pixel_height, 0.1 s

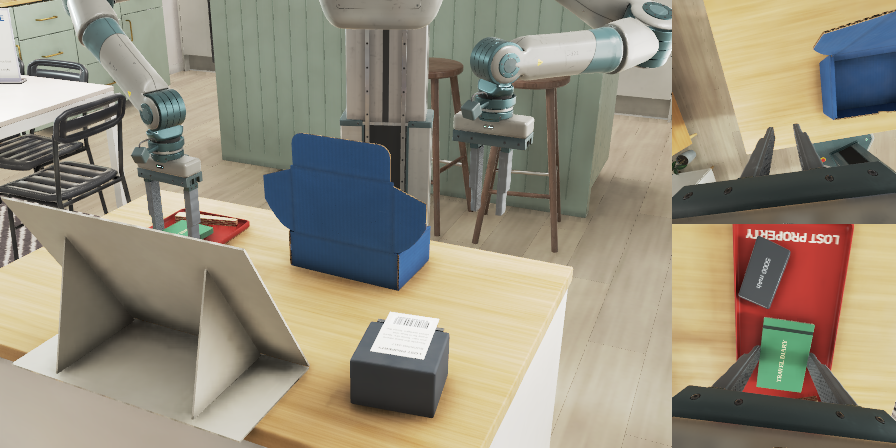R -337 648 1448, 0 100 0, -85 0 52, 84. L 264 533 1293, 0 100 0, -87 0 49, 34. Base. Camera 674, -1 40 92, 100 2 0

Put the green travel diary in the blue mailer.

R179210071500497501490 L487204142 B500500500
